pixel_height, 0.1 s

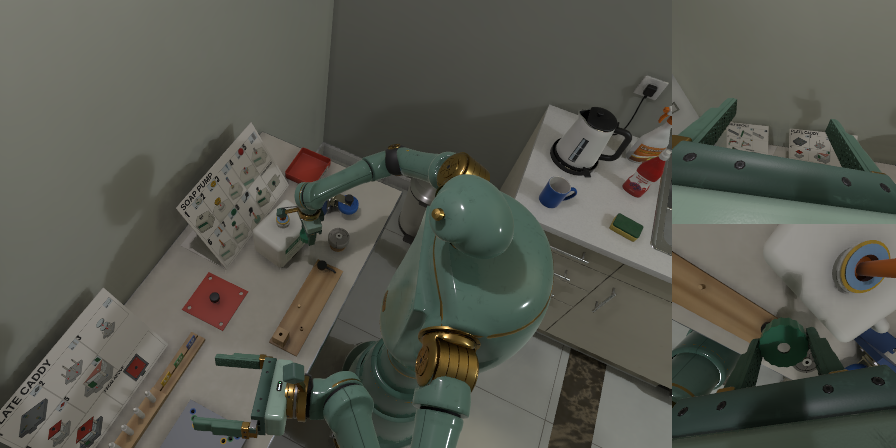R 14 1399 855, 0 100 -1, -35 1 93, 54. L -133 830 211, -99 7 8, 10 39 92, 110. Base. Camera 1578, 6 84 54, 100 -7 0

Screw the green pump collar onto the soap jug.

R302218215500500500490 L212389748500500500500 B500500500
